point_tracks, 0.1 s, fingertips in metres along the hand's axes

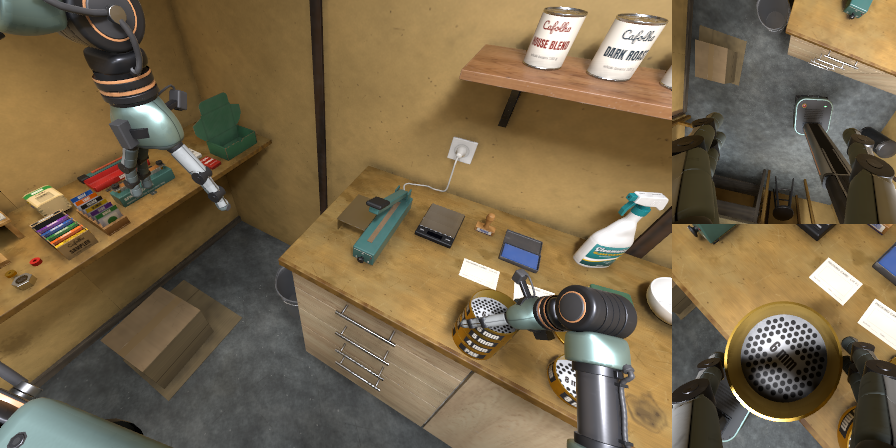R 356 203 667, -12 31 94, 96 -20 19, 126, tips 0 -73 146, 12 71 147, -12 71 147. L -243 -48 464, 0 71 71, 96 20 -20, 126, tips 0 75 145, 12 -74 147, -12 -74 147. Base. Camera 742, 0 -71 -71
0: (534.9, 312.7, 0.554)
1: (465.7, 322.8, 0.653)
2: (521.8, 305.6, 0.681)
3 thumb: (0.000, -0.073, 0.146)
4 index: (0.012, 0.071, 0.147)
5 middle: (-0.012, 0.071, 0.147)
10: (143.1, 118.0, 0.379)
11: (219.7, 200.6, 0.449)
12: (139.4, 183.7, 0.478)
13 thumb: (0.000, 0.075, 0.145)
14 index: (0.012, -0.074, 0.147)
15 middle: (-0.012, -0.074, 0.147)
base: (0.000, 0.000, 0.000)

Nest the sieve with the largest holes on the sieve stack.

0: (534.9, 312.7, 0.554)
1: (465.7, 322.7, 0.653)
2: (521.8, 305.5, 0.681)
3 thumb: (0.000, -0.075, 0.146)
4 index: (0.012, 0.074, 0.147)
5 middle: (-0.012, 0.074, 0.147)
10: (143.1, 118.1, 0.378)
11: (219.7, 200.7, 0.449)
12: (139.3, 183.7, 0.478)
